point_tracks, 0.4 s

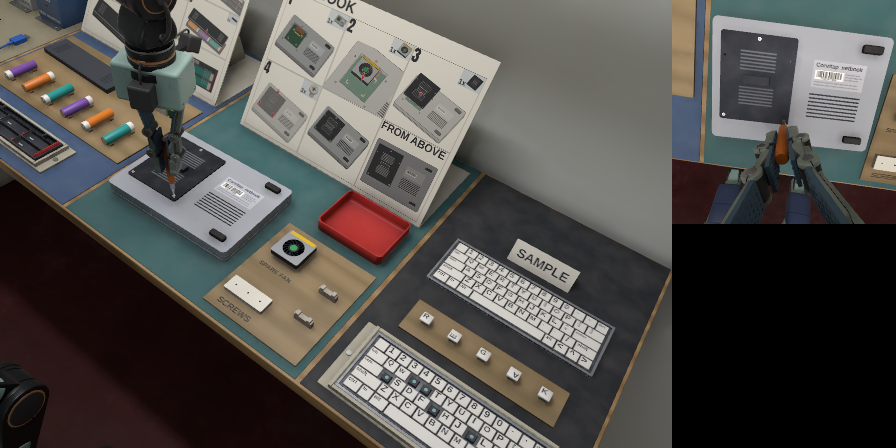R -263 -100 919, -9 68 73, 97 22 -8, 11. Base. Camera 739, 9 -68 -73
0: (156.8, 94.8, 0.832)
1: (157.0, 157.1, 0.921)
2: (176.1, 161.2, 0.918)
base: (0.000, 0.000, 0.000)

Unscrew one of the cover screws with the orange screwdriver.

0: (159.6, 96.0, 0.834)
1: (161.0, 163.1, 0.915)
2: (176.0, 157.2, 0.928)
